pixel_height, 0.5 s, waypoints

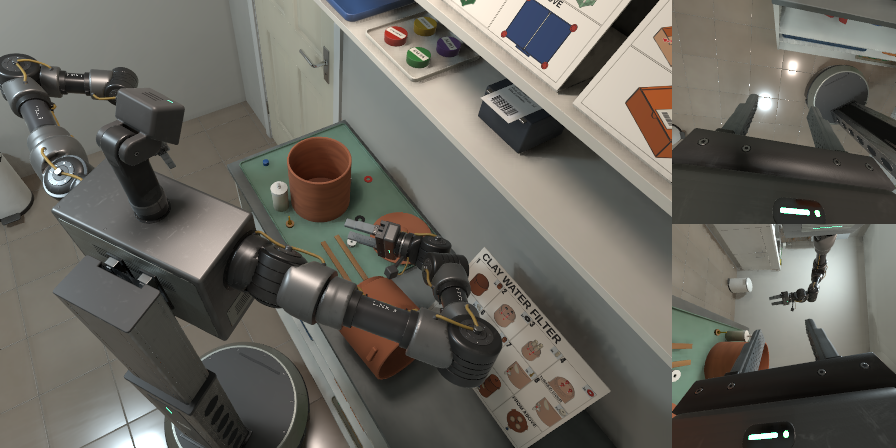R 48 994 695, -92 8 39, -15 -98 -14, 58. L -520 1140 1079, 16 98 7, 41 0 -91, 69. Base. Camera 1317, 1 81 58, 100 -1 0

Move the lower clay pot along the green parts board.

R337220323514501482470 L181153185502499496460 B500500499
